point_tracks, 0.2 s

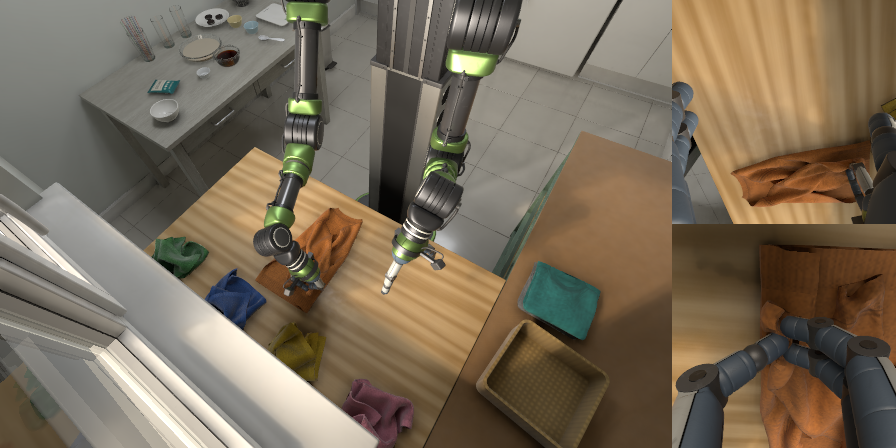R -78 182 1035, 7 53 85, -90 -33 28, 0, tips 0 -5 141, 12 6 144, -12 6 144. L 175 112 851, 12 58 81, -77 57 -30, 126, tips 0 76 145, 12 -74 147, -12 -74 146. Base. Camera 1833, -7 -53 -85
0: (302.9, 267.3, 0.933)
1: (311.7, 285.6, 1.032)
2: (305.8, 283.1, 1.038)
3: (0.000, -0.005, 0.141)
4: (0.012, 0.006, 0.144)
5: (-0.012, 0.006, 0.144)
10: (409.4, 242.7, 0.754)
11: (385.1, 287.7, 0.829)
12: (427.4, 251.2, 0.872)
13: (0.000, 0.076, 0.145)
14: (0.012, -0.074, 0.147)
15: (-0.012, -0.074, 0.146)
base: (0.000, 0.000, 0.000)

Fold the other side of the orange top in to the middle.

0: (295.2, 269.1, 0.943)
1: (306.4, 287.3, 1.040)
2: (300.5, 285.1, 1.046)
3: (0.000, 0.006, 0.135)
4: (0.012, -0.004, 0.139)
5: (-0.012, -0.005, 0.139)
10: (409.3, 242.6, 0.754)
11: (385.1, 287.6, 0.829)
12: (427.3, 251.2, 0.872)
13: (0.000, 0.075, 0.145)
15: (-0.012, -0.074, 0.147)
